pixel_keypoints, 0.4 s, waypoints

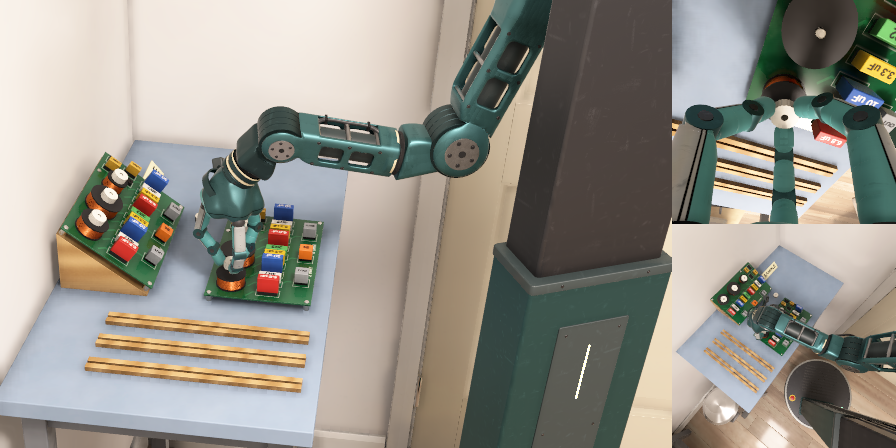R -166 55 1594, -7 85 52, 98 16 -14, 19, tips 0 -17 152, 16 9 151, -15 9 152. Base. Camera 949, 7 -85 -52

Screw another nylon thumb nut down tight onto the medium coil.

R396460502388554502402558503t500512495i485492492m515491492
